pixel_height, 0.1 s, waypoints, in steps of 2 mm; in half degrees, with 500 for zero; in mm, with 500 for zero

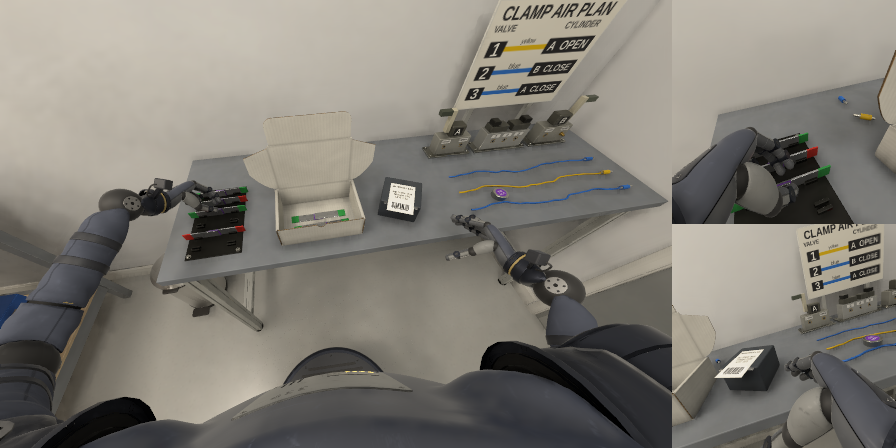R 314 507 321, -73 57 37, 33 -18 93, 96, tips 15 -12 123, 21 106 124, 4 106 125, -13 107 122, -28 104 102. L -374 527 452, 51 85 14, 17 6 -98, 18, tips 15 -30 124, 24 -63 126, 7 -63 126, -10 -41 66, -22 -39 59. Camera 1435, 0 81 58, 100 0 0

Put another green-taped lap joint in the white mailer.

R453236464 L212207444500500501501t500500500i500500500m500500500r500500499l500500500
